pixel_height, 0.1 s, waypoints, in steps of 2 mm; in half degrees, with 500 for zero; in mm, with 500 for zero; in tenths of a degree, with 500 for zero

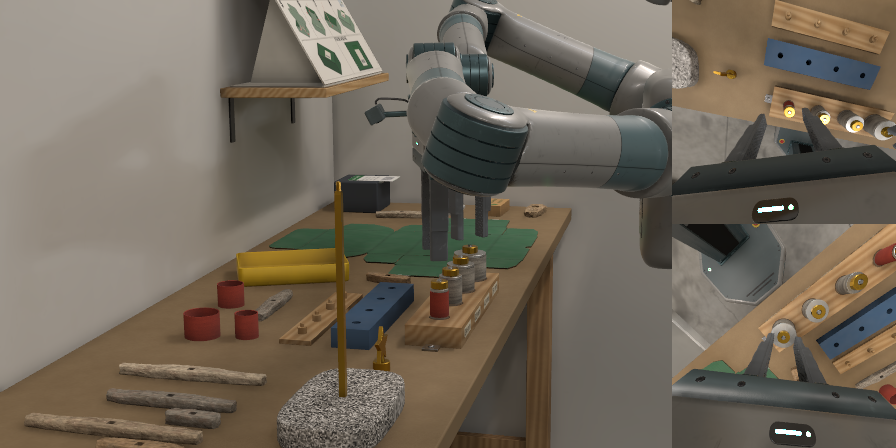R 215 376 1842, 0 100 0, -89 0 -45, 37. L 136 348 1595, 0 100 0, -6 0 100, 67. Base. Camera 1290, 0 19 98, 100 2 0

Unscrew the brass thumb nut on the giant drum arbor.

R469233454500499501496 L434245471500501500500 B500500500
